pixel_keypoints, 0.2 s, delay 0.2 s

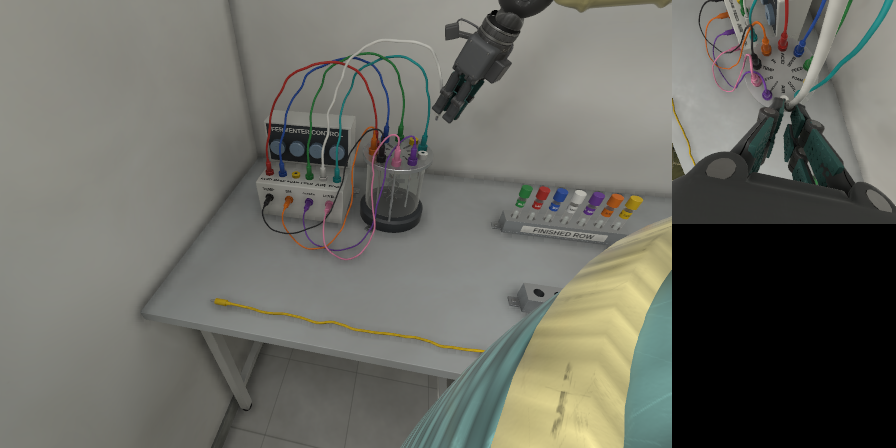R 236 -244 686, -25 52 81, 72 -46 52, 12. Base. Camera 602, -1 -75 -66

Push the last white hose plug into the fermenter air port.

R631281564597353559603348553 B500500500
